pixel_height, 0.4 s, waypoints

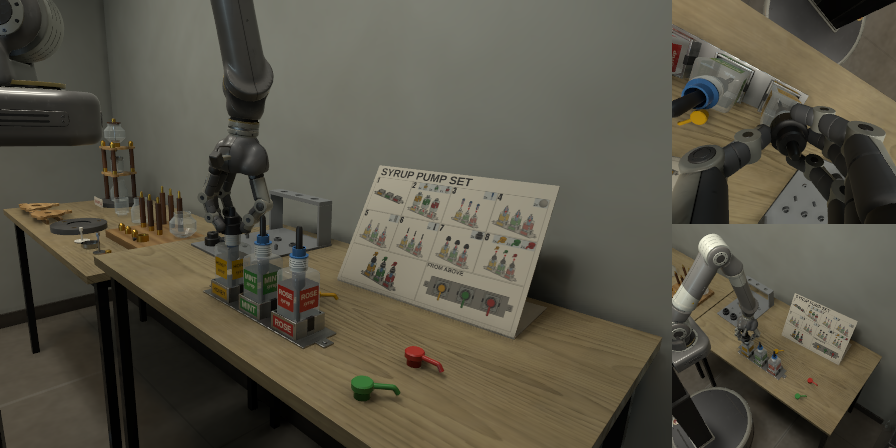R -199 216 900, -11 99 4, -93 -12 34, 38, tips 0 -25 175, 30 16 175, 0 36 179, -30 14 174. Base. Camera 381, 1 23 97, 100 -3 0

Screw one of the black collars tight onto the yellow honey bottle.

R236221162500500501485t500523491i500494498m500467488r500500500
